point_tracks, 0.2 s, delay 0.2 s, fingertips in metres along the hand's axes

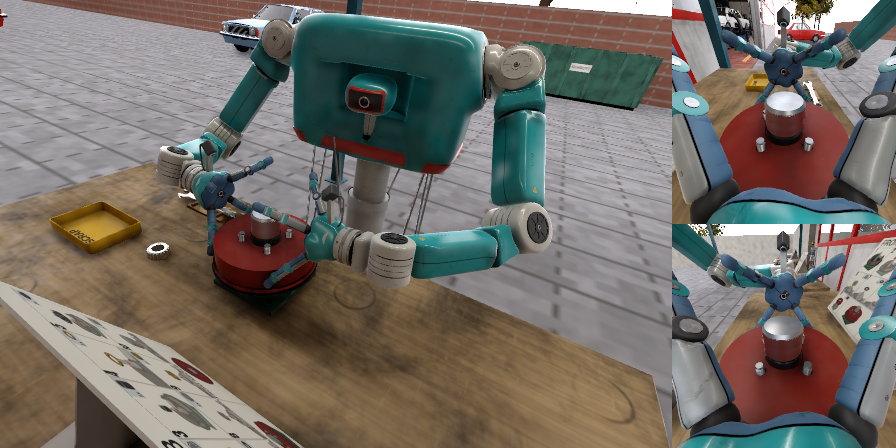R -167 -27 651, 83 45 -34, -51 85 -10, 126, tips 0 -105 99, 104 0 101, 0 105 99, -105 0 99. L -98 2 618, -85 -25 47, 36 -91 18, 126, tips 0 105 99, 104 0 100, 0 -105 98, -105 0 99. Base. Camera 488, 9 -85 -53
0: (204.3, 183.4, 0.691)
1: (268.1, 177.1, 0.658)
2: (227.3, 241.9, 0.643)
3 thumb: (0.000, -0.105, 0.099)
4 index: (0.104, 0.000, 0.101)
5 middle: (0.000, 0.105, 0.099)
6 ring: (-0.105, 0.000, 0.099)
10: (337.6, 242.2, 0.562)
11: (296.8, 188.4, 0.631)
12: (265.3, 261.7, 0.604)
13 thumb: (0.000, 0.105, 0.099)
14 index: (0.104, 0.000, 0.100)
15 middle: (0.000, -0.105, 0.098)
16 ring: (-0.105, 0.000, 0.099)
base: (0.000, 0.000, 0.000)

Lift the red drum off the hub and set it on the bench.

0: (207.2, 148.0, 0.647)
1: (274.7, 134.7, 0.611)
2: (233.4, 204.9, 0.593)
3 thumb: (0.000, -0.105, 0.100)
4 index: (0.106, 0.000, 0.099)
5 middle: (0.000, 0.105, 0.098)
6 ring: (-0.106, 0.000, 0.098)
10: (337.8, 197.0, 0.529)
11: (296.3, 141.5, 0.593)
12: (259.1, 216.2, 0.569)
13 thumb: (0.000, 0.104, 0.100)
14 index: (0.105, 0.000, 0.099)
